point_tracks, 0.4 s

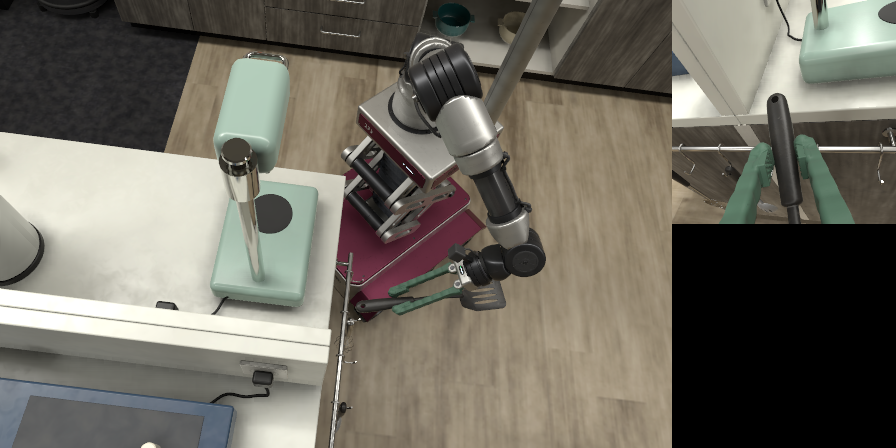R 129 155 1066, -83 40 38, -18 -85 50, 20. Camera 1412, 7 -45 -89
0: (452.0, 277.8, 1.020)
1: (400.5, 308.2, 1.056)
2: (395.8, 290.2, 1.076)

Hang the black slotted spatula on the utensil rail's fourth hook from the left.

0: (465.7, 297.3, 1.024)
1: (412.6, 322.6, 1.064)
2: (410.2, 313.5, 1.075)
